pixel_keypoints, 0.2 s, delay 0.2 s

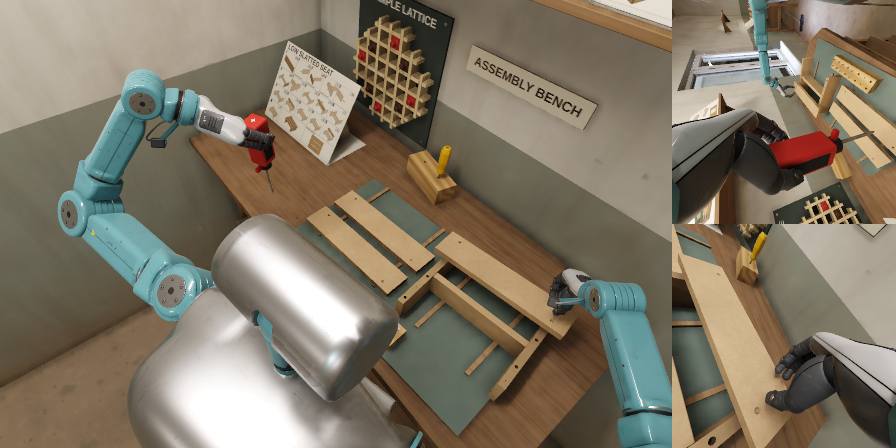R 512 181 903, 0 64 77, 32 -73 61, 28, tips 16 25 125, 24 68 126, 6 69 126. L -166 -186 819, 45 -10 89, -82 -43 37, 36, tips 16 -21 124, 23 -72 126, 7 -71 125. Base. Camera 959, 0 -64 -77

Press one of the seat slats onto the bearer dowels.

R746587511722642507722612512t500500500i500500500m500500500 L379357499413362496428372503t504464487i498520494m499518493 B500500500
